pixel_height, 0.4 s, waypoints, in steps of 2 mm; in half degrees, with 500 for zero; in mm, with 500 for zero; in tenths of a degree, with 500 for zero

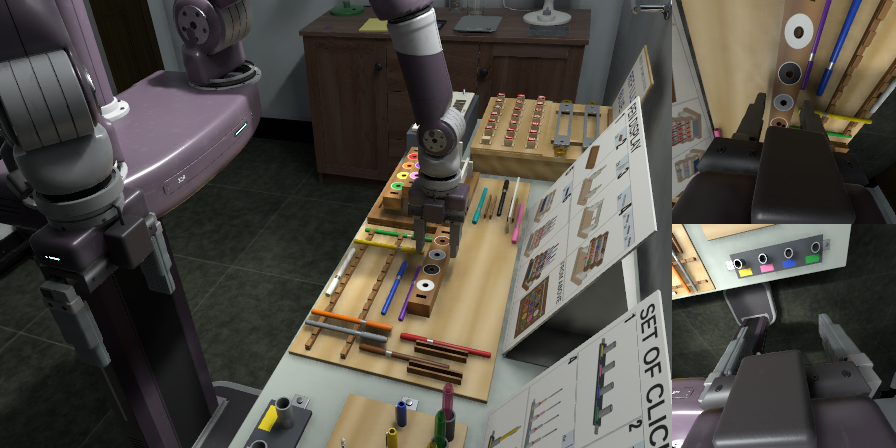R -234 365 401, 0 100 0, -35 0 -94, 94. L 136 600 794, 0 100 0, -93 0 37, 50. Base. Camera 1459, -4 56 83, 100 8 0

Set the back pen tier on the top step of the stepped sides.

R128313547500500500500 L436256417501500500500 B500500500
